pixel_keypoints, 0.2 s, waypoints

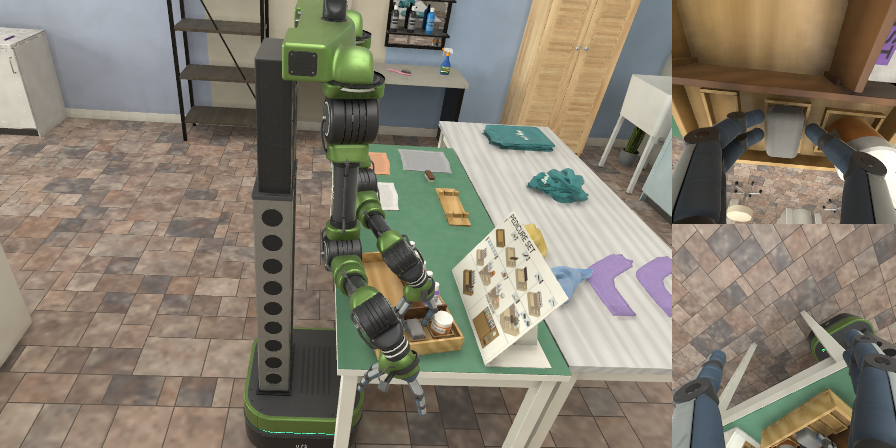R 130 398 1096, -7 83 56, -89 -31 35, 126, tips 0 -75 146, 12 74 147, -12 74 147. L 226 287 1374, -6 90 44, 97 -4 22, 45, tips 0 32 145, 12 -29 147, -12 -29 147. Base. Camera 1866, 7 -83 -56

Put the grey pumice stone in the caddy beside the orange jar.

R562703500 L583588494589639495565642493t500500500i500500500m500500500 B500500500
